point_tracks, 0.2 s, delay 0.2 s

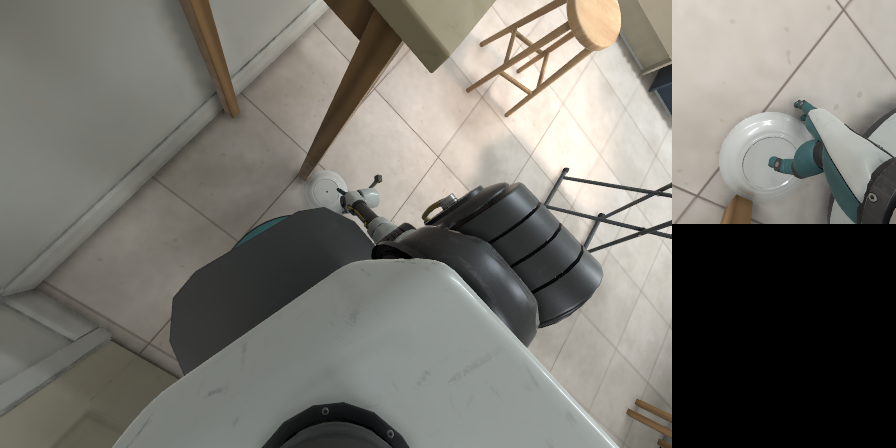R 19 -135 995, -72 -41 56, 36 46 81, 95, tips 20 28 125, 26 140 100, -5 135 113, -18 142 101, -34 117 93. Base. Head -35 65. Camera 1015, 27 -2 -96
0: (360.5, 202.5, 0.928)
1: (334.7, 185.0, 0.949)
2: (343.6, 199.8, 1.042)
3: (0.020, 0.028, 0.125)
4: (0.026, 0.140, 0.100)
5: (-0.005, 0.135, 0.113)
6: (-0.018, 0.142, 0.101)
7: (-0.034, 0.117, 0.093)
base: (0.000, 0.000, 0.000)
head: (-0.610, 1.133)

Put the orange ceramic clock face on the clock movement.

0: (357.0, 200.1, 0.926)
1: (331.2, 182.4, 0.945)
2: (340.4, 197.5, 1.039)
5: (-0.005, 0.136, 0.113)
6: (-0.017, 0.141, 0.101)
7: (-0.035, 0.118, 0.091)
head: (-0.607, 1.131)
